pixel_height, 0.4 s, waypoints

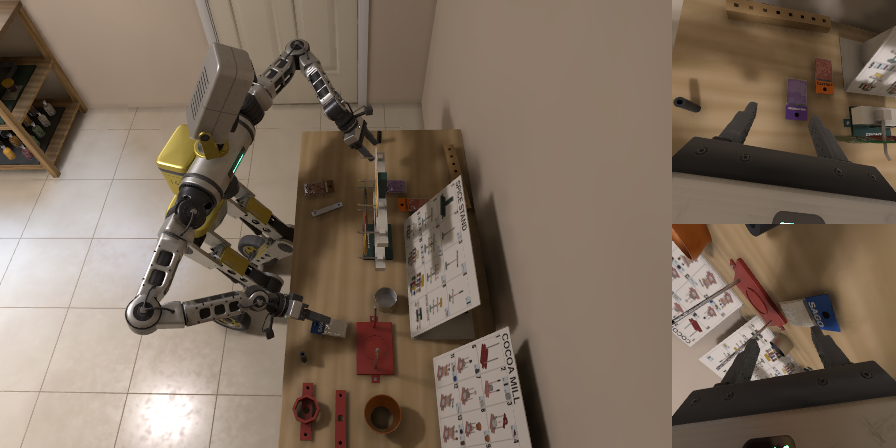R -97 1326 526, 81 59 -7, -52 76 39, 72. L 83 1266 1128, 62 77 -19, -19 -9 -98, 72. Base. Camera 1402, -3 84 54, 100 4 0

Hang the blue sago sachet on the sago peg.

R323319067535530512500 L372149136500500500500 B500500500
